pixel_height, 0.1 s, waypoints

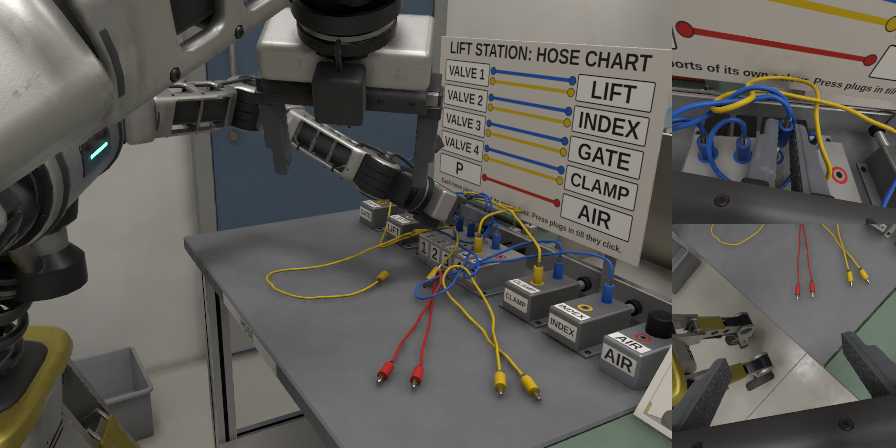R 11 114 472, 4 85 52, 99 5 -16, 100. L 248 333 987, 87 41 27, 29 0 -96, 12. Base. Camera 431, 0 33 94, 100 0 0

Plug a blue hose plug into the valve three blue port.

R350161318 L479217096500500500488 B500500500
